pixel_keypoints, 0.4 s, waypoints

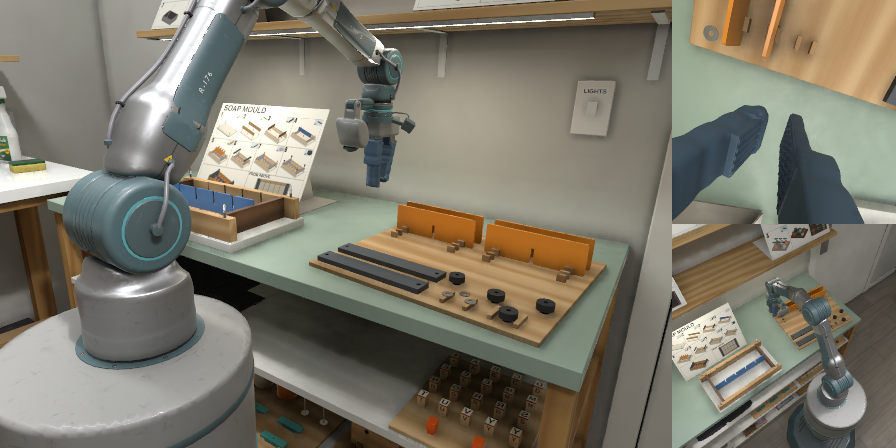R 88 -98 1086, -2 95 30, -64 22 -74, 15. Base. Camera 359, 1 -95 -30

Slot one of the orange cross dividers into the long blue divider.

R599371487598448485592452490 B500500500
